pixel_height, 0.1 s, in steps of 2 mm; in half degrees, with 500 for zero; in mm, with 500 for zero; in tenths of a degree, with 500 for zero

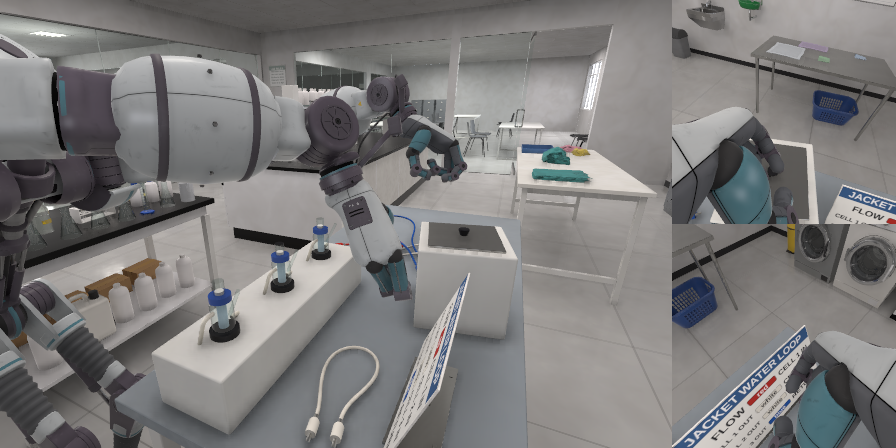R 98 264 496, 42 82 38, 5 40 -91, 19, tips 24 31 133, 25 86 135, 8 54 93. L 221 176 774, -11 80 -58, -98 -18 -6, 10, tips 24 -37 133, 26 -80 135, 8 -54 93. Base. Camera 1360, -1 33 94, 100 2 0

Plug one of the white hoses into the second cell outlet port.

R391284540506518506501t501500500i500499500m500500500 L435181592500500500501t501500500i500500500m500500500 B500500500
